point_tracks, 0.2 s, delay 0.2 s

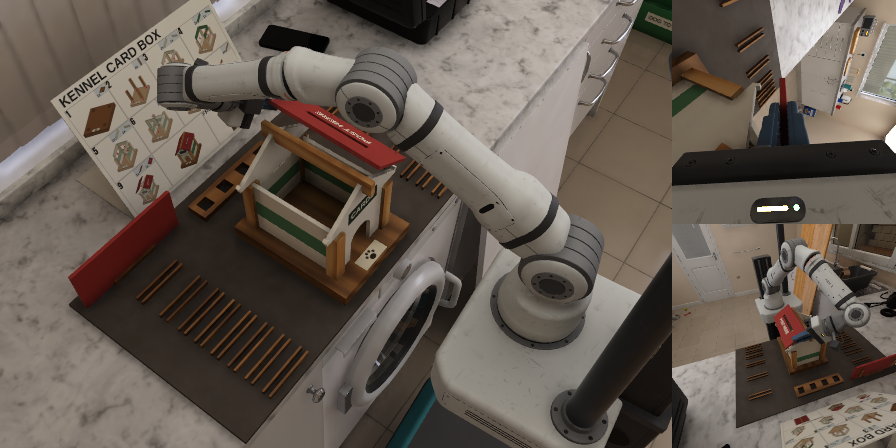R -96 -233 1347, 75 -1 66, 36 -83 -43, 8. Base. Camera 1213, 0 -59 -81
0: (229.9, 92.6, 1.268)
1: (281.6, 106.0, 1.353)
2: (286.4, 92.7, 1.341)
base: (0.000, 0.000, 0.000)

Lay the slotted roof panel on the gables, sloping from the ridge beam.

0: (231.4, 99.5, 1.282)
1: (283.2, 110.5, 1.365)
2: (286.6, 101.0, 1.356)
base: (0.000, 0.000, 0.001)
